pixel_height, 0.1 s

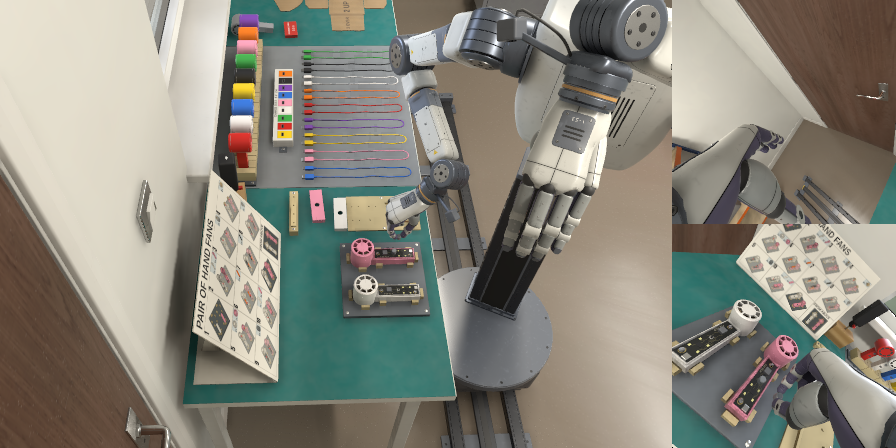R 194 1264 916, 0 100 0, -98 0 -19, 0, tips 15 36 124, 16 58 125, 7 45 63, -10 41 56, -22 42 51. L 243 568 454, 0 100 0, 41 0 91, 96, tips 15 12 123, 21 -106 124, 4 -106 125, -13 -107 122, -28 -104 102. Base. Camera 1342, 2 80 60, 100 -2 0

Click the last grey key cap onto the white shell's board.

R399248083500483500499t502510497i501490497m500500500r499502499l500500500 L525207773 B500500500
